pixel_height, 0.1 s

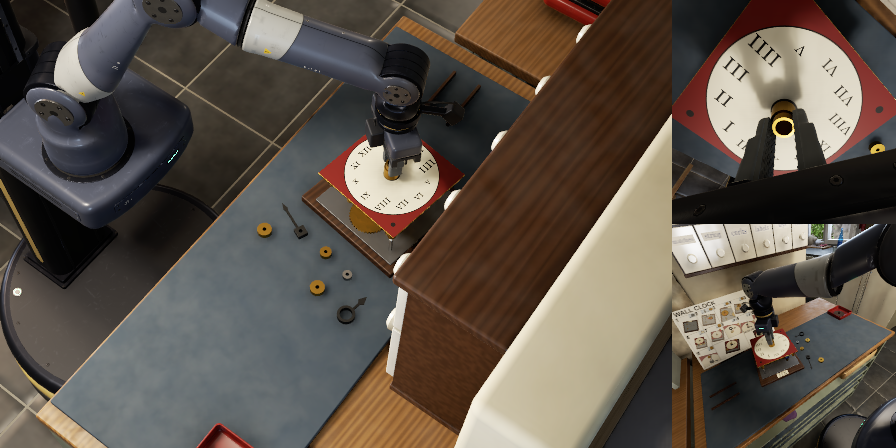R 109 1329 875, 0 100 0, 26 0 -96, 19. Base. Camera 1478, 1 87 50, 100 -1 0

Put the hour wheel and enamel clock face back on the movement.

R391163144500500500490 B500500500
